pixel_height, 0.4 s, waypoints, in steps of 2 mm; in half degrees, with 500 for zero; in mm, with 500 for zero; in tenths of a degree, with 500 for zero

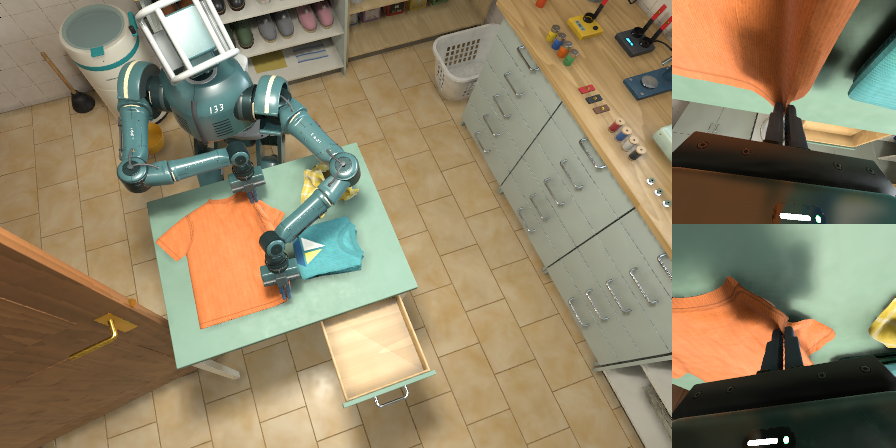R -282 1332 678, 8 96 -26, 95 0 32, 5. L -154 1335 342, 13 86 -49, 97 0 26, 5. Base. Camera 2184, 0 92 40, 100 0 0

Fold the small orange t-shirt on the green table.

R254197418500500500502 L289292418500500500501 B500500500
